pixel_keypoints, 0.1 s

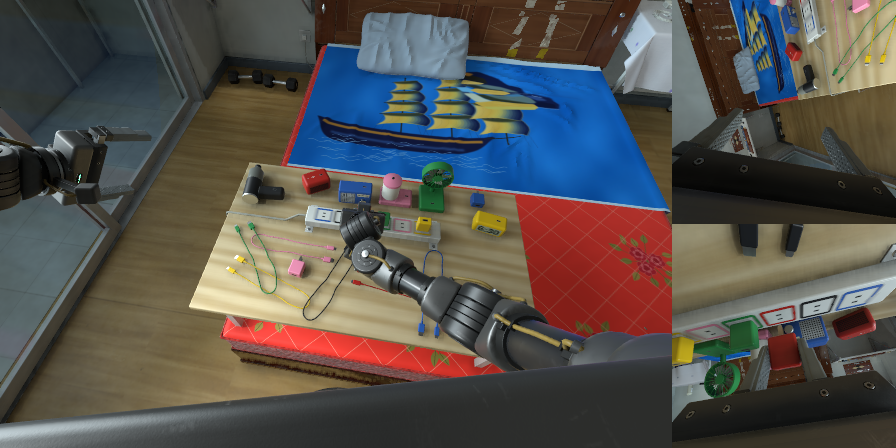R 79 -31 928, 12 -23 97, -99 -13 9, 37. L -374 -111 598, 37 -24 90, -52 75 42, 110. Base. Head -5 57. Camera 1612, 0 -55 -84

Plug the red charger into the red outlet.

R525496518534483517519480516 L224418500 B500500500
